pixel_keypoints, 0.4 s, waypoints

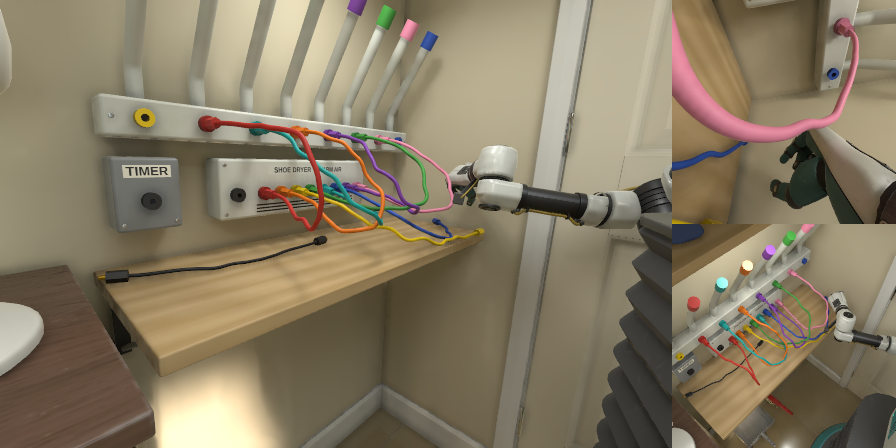R 358 -72 907, 41 52 75, -54 -52 66, 14, tips 15 26 125, 15 68 126, 6 44 74, -10 40 66, -22 39 59. Base. Camera 979, 3 -98 -20

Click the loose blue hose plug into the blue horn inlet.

R609448546617481556608478545t500500500i500500500m500500500r500500500l500500500 B500500500
